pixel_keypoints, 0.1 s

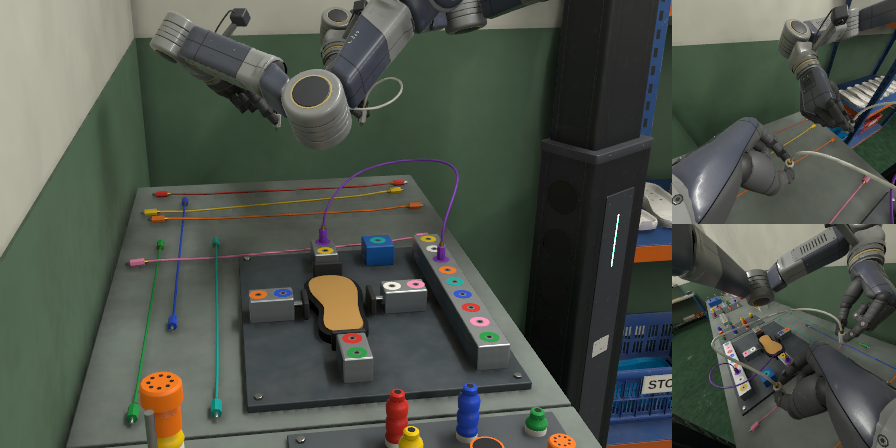R 45 -212 1481, 56 79 -25, -69 28 -67, 1, tips 11 35 124, 17 59 125, 7 45 63, -10 43 56, -22 42 51. L -112 -200 1451, 62 75 24, -10 38 -92, 2, tips 13 -34 124, 16 -58 126, 6 -45 62, -10 -43 56, -22 -42 51. Base. Camera 593, 0 -93 -38

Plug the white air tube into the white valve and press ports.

R491278500533344500528346502t502510497i501491497m500500500r500500500l500500500 L401278497445354496446350493t501490497i501509497m500500500r500500500l500500500 B500500500
